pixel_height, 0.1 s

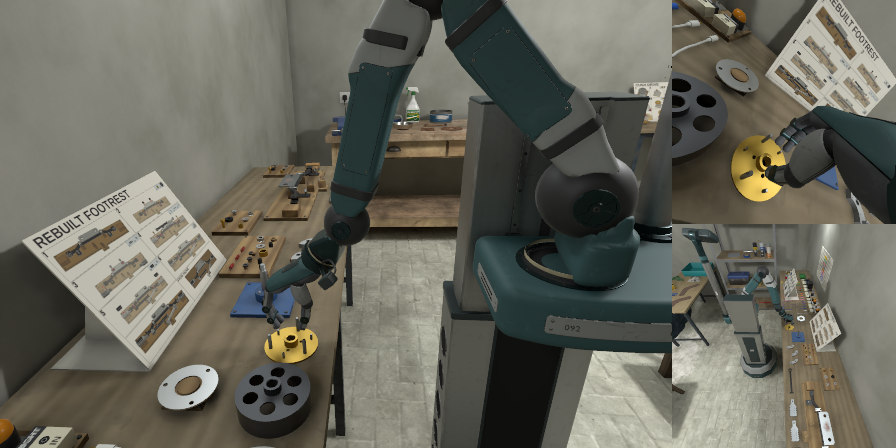R -105 451 604, 0 100 0, -96 0 29, 33, tips 15 23 125, 24 71 125, 6 71 125. Base. Camera 508, -2 39 92, 100 4 0

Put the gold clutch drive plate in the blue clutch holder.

R289323050500500500499t500500500i500500500m500500500 B500500500
